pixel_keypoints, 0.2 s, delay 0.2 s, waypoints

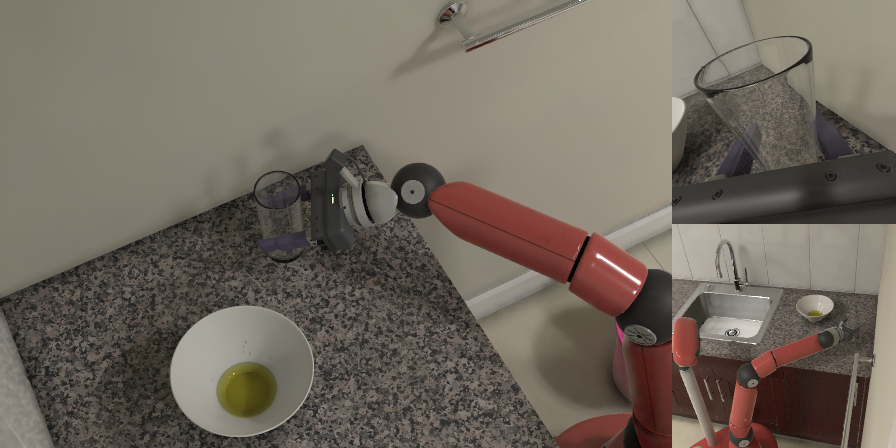R -96 -1 1602, -94 20 29, -2 -84 54, 62. Camera 1417, -3 -54 -84

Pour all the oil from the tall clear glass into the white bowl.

R511476505432533506433470503
